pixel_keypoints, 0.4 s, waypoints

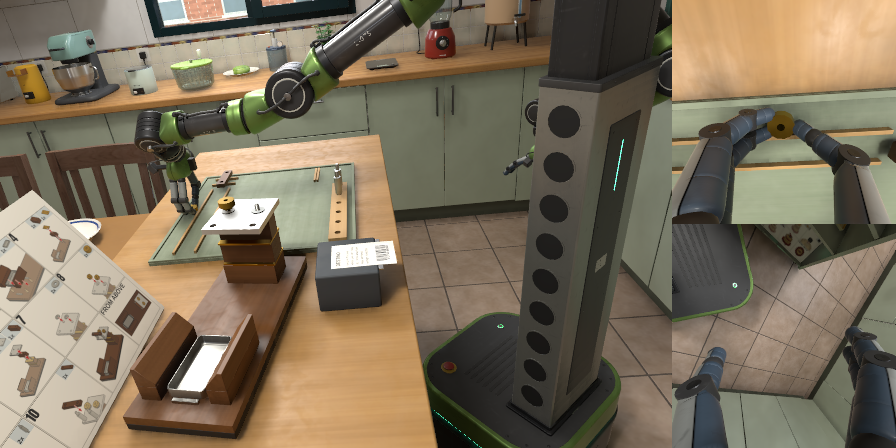R 578 -118 1417, -14 65 74, -57 -67 48, 126, tips 0 -75 146, 12 74 147, -12 74 147. L -379 -47 1237, 11 88 47, 18 -48 86, 19, tips 0 17 144, 12 -18 147, -12 -19 147. Base. Camera 1386, -11 -87 -47

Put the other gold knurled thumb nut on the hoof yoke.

R708395500708464500671418500i500500500m500500500 L342399491356461487352468496t500477490i500519492m500520492 B500500500
